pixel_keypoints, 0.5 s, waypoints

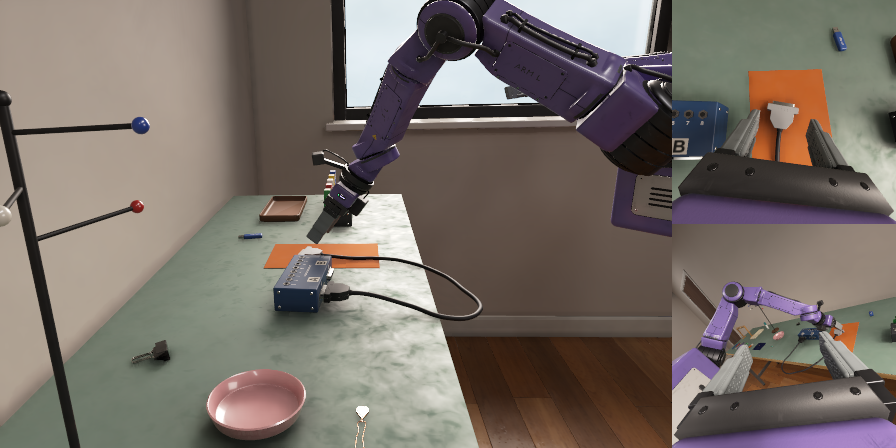R 420 -301 1096, -81 25 -52, -52 9 85, 94. L -32 13 1073, -53 75 40, 29 -29 91, 66. Camera 392, -2 -96 -29

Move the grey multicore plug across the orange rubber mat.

R723283500 L510474516486529510474546519
